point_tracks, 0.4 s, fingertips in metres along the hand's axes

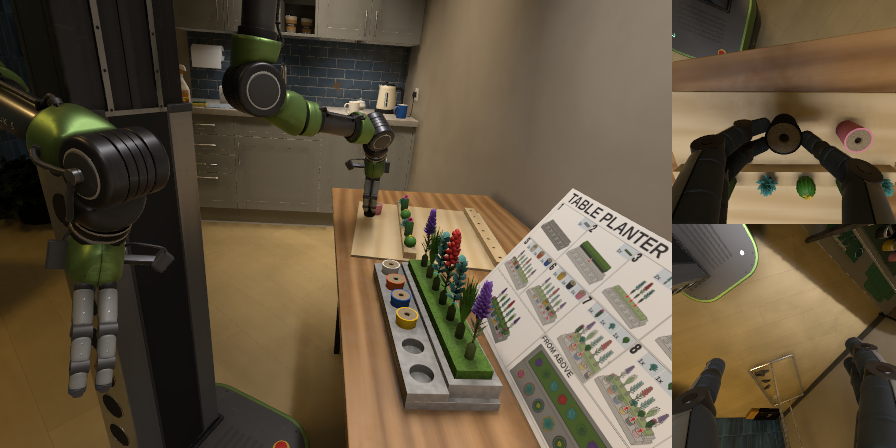R -302 152 442, -15 99 5, 63 14 -77, 126, tips 0 -75 146, 12 74 147, -12 74 147. L 104 -59 1100, -6 91 40, 20 -38 90, 30, tips 0 25 145, 12 -23 147, -12 -21 146. Base. Camera 453, 6 -92 -40
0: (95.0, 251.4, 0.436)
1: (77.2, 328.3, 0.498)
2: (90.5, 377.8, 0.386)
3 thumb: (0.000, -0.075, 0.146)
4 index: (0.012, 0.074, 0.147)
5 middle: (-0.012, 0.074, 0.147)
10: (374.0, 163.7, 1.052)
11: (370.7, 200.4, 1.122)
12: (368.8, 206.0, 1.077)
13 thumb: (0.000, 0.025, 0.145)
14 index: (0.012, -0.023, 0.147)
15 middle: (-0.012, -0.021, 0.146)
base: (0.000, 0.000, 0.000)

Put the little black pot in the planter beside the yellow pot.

0: (94.6, 251.7, 0.436)
1: (76.8, 328.5, 0.498)
2: (90.1, 378.3, 0.386)
10: (380.8, 167.7, 0.953)
11: (375.4, 208.6, 1.016)
12: (375.6, 213.3, 0.984)
13 thumb: (0.000, 0.013, 0.142)
14 index: (0.012, -0.012, 0.144)
15 middle: (-0.012, -0.012, 0.144)
